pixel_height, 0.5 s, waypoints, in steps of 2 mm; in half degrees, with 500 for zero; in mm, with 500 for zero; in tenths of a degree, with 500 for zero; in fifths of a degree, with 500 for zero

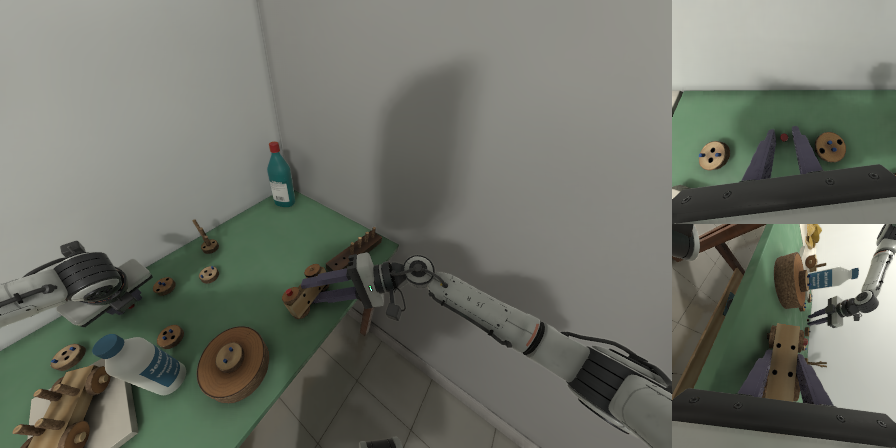R -61 500 293, -93 37 4, -35 -91 23, 43. L -520 523 274, -48 84 26, 49 0 87, 31. Base. Head -6 43. Camera 1262, 0 68 73, 100 0 0

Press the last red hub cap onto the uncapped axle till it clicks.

R310290381500500499490 L126302370501500500469 B500500500
